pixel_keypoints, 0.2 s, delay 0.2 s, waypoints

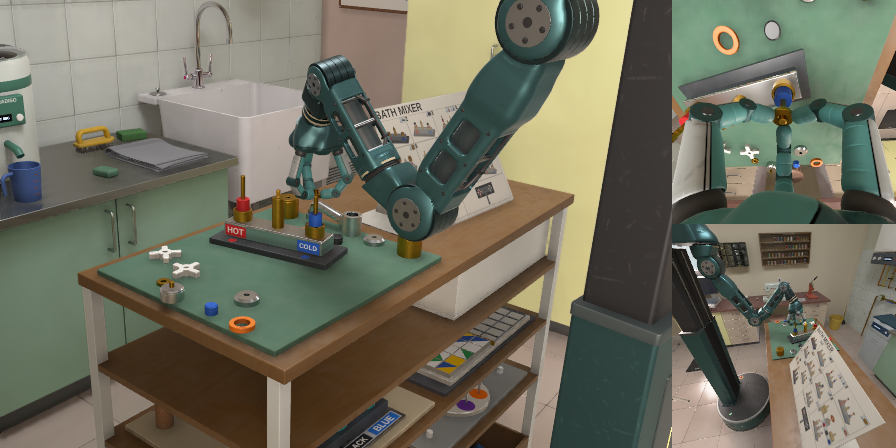R -40 -47 1363, -4 94 35, 32 34 -88, 18, tips 0 -21 136, 16 9 136, -11 6 136. Base. Camera 568, 4 -94 -35

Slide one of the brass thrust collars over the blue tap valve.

R479392509476482504479488513t500508495i489496493m508496494 B500500500
